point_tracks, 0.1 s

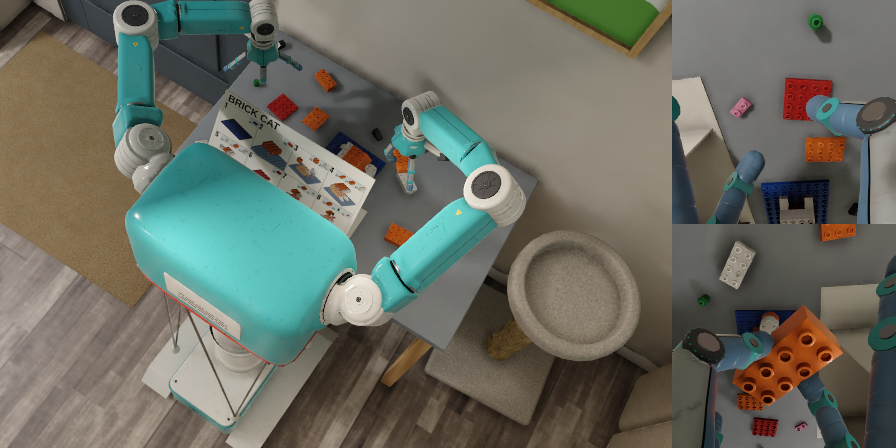R 162 -159 1716, -11 39 92, -98 11 -16, 25, tips 0 -18 122, 80 0 121, 0 20 123, -77 0 122. L -192 -400 1861, -11 39 92, -8 -92 38, 42, tips 0 28 123, 92 0 112, 0 -28 123, -96 0 108. Base. Camera 1732, 11 -39 -92
0: (412.6, 131.7, 1.606)
1: (411.2, 156.0, 1.719)
2: (393.3, 157.7, 1.712)
3: (0.000, -0.018, 0.122)
4: (0.080, 0.000, 0.121)
5: (0.000, 0.020, 0.123)
6: (-0.077, 0.000, 0.122)
10: (262.0, 41.0, 1.751)
11: (260.9, 59.6, 1.873)
12: (262.0, 79.7, 1.849)
13: (0.000, 0.028, 0.123)
14: (0.092, 0.000, 0.112)
15: (0.000, -0.028, 0.123)
16: (-0.096, 0.000, 0.108)
base: (0.000, 0.000, 0.000)

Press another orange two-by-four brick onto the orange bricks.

0: (402.8, 130.7, 1.639)
1: (399.3, 155.8, 1.750)
2: (387.4, 155.3, 1.747)
3: (0.000, 0.010, 0.102)
4: (0.084, 0.000, 0.118)
5: (0.000, -0.021, 0.089)
6: (-0.076, 0.000, 0.122)
10: (261.8, 41.0, 1.751)
11: (260.7, 59.6, 1.873)
12: (261.7, 79.7, 1.849)
13: (0.000, 0.027, 0.123)
14: (0.096, 0.000, 0.108)
15: (0.000, -0.027, 0.123)
base: (0.000, 0.000, 0.002)
